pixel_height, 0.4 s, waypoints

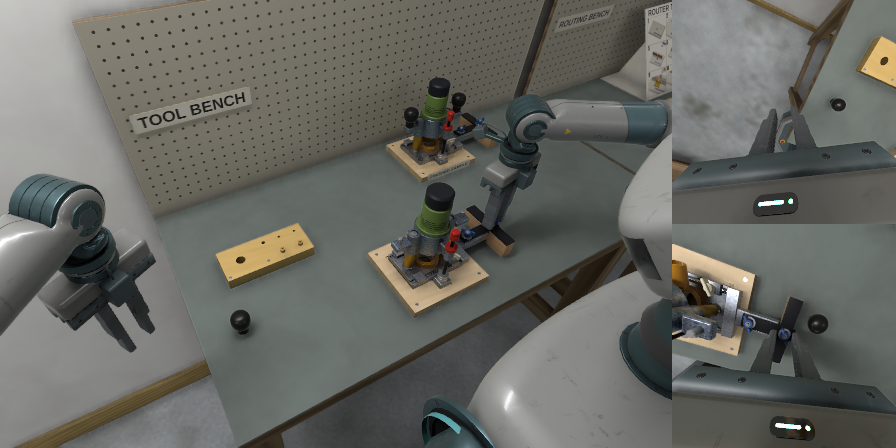R 359 694 699, 0 100 -1, 77 0 63, 28. L -302 590 345, 0 100 0, 52 0 85, 26. Base. Camera 761, 0 71 70, 100 0 0

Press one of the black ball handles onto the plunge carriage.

R493215075500501500526 L135333171500500500500 B500500500
